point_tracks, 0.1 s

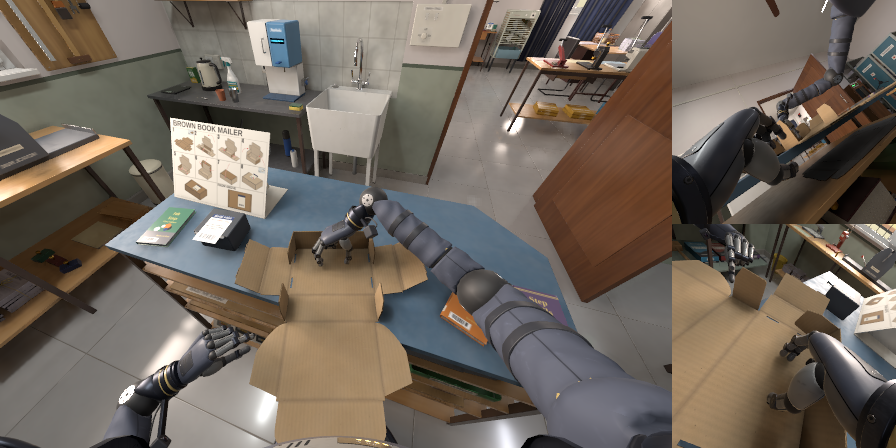R -7 111 677, 0 83 56, -100 1 -1, 62, tips 15 9 124, 24 85 125, 6 86 125, -10 40 66, -21 39 60. L -213 287 535, 76 -4 65, -37 79 48, 26, tips 15 -19 124, 15 -75 126, 6 -44 74, -10 -41 66, -22 -39 60. Base. Head 0 46. Camera 589, 0 -70 -72
0: (332.5, 227.1, 0.610)
1: (346.3, 259.6, 0.677)
2: (319.2, 259.7, 0.677)
3: (0.015, 0.009, 0.124)
4: (0.024, 0.085, 0.125)
5: (0.006, 0.086, 0.125)
6: (-0.010, 0.040, 0.066)
7: (-0.021, 0.039, 0.060)
10: (185.9, 365.6, 0.457)
11: (244.2, 348.1, 0.546)
12: (247.6, 337.9, 0.524)
13: (0.015, -0.019, 0.124)
14: (0.015, -0.075, 0.126)
15: (0.006, -0.044, 0.074)
16: (-0.010, -0.041, 0.066)
17: (-0.022, -0.039, 0.060)
base: (0.000, 0.000, 0.000)
head: (-0.001, 0.800)

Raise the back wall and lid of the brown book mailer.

0: (332.5, 228.9, 0.615)
1: (346.2, 260.9, 0.682)
2: (319.3, 261.0, 0.682)
3: (0.015, 0.008, 0.124)
5: (0.006, 0.086, 0.126)
10: (197.0, 368.0, 0.468)
11: (252.4, 350.5, 0.557)
12: (256.1, 340.5, 0.534)
14: (0.015, -0.076, 0.126)
16: (-0.010, -0.041, 0.067)
17: (-0.021, -0.039, 0.060)
